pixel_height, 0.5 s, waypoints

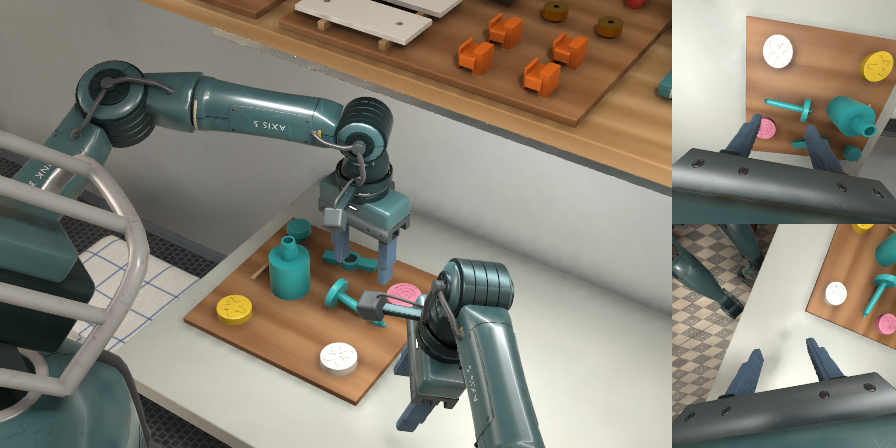R 67 900 800, -28 94 20, 0 -20 98, 61. L 22 905 1033, -1 100 0, -78 0 63, 61. Base. Camera 1007, -1 63 78, 100 1 0

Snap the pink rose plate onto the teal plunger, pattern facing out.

R407336113495558549464 L408262076501481499499
